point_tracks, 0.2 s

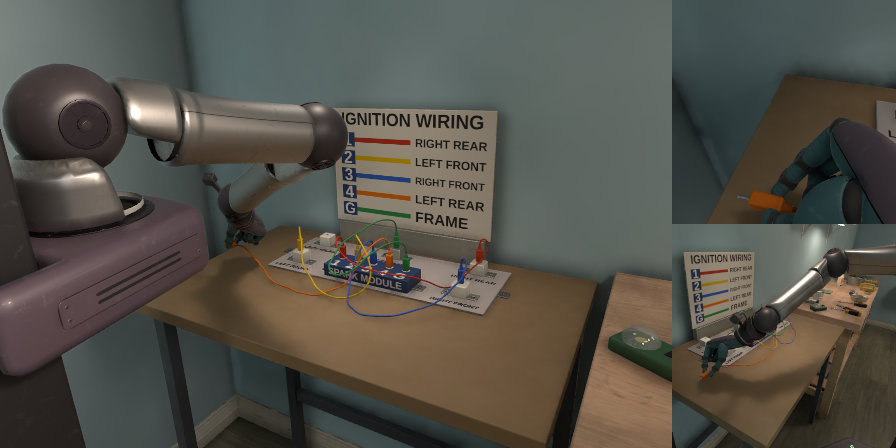R -258 46 1269, -47 67 57, 55 -29 79, 3, tips 15 32 124, 16 56 126, 6 44 67, -9 40 59, -21 40 53. Base. Camera 503, -5 -94 -33
0: (251.1, 208.6, 1.200)
1: (230.1, 242.5, 1.260)
2: (236.5, 239.6, 1.278)
3: (0.015, 0.032, 0.124)
4: (0.016, 0.056, 0.126)
5: (0.006, 0.044, 0.067)
6: (-0.009, 0.040, 0.059)
7: (-0.021, 0.040, 0.053)
base: (0.000, 0.000, 0.000)

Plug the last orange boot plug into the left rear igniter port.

0: (258.0, 192.2, 1.210)
1: (242.7, 232.0, 1.263)
2: (247.5, 229.3, 1.280)
3: (0.016, 0.039, 0.123)
4: (0.017, 0.049, 0.124)
5: (0.007, 0.045, 0.065)
6: (-0.010, 0.041, 0.058)
